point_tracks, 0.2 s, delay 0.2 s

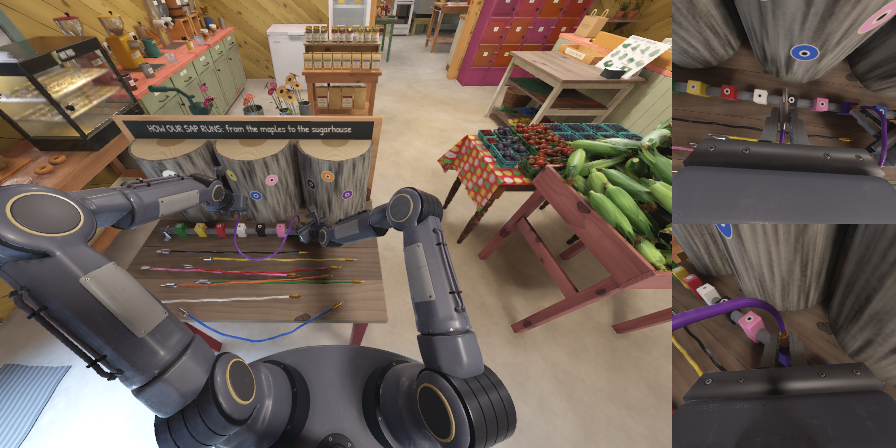R -142 3 908, -58 -17 80, 74 -51 43, 13. L -338 -45 789, -1 20 98, 100 -4 2, 14. Base. Head 0 50. Camera 773, 0 -64 -77
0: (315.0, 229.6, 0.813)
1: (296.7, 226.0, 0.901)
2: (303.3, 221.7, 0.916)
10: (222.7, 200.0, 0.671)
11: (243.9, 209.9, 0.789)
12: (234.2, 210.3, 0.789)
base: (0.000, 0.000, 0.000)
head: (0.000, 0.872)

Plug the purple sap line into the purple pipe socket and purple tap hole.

0: (316.4, 230.0, 0.806)
1: (296.4, 227.1, 0.891)
2: (305.7, 221.2, 0.911)
10: (222.8, 200.2, 0.672)
11: (242.0, 210.1, 0.790)
12: (236.3, 210.3, 0.789)
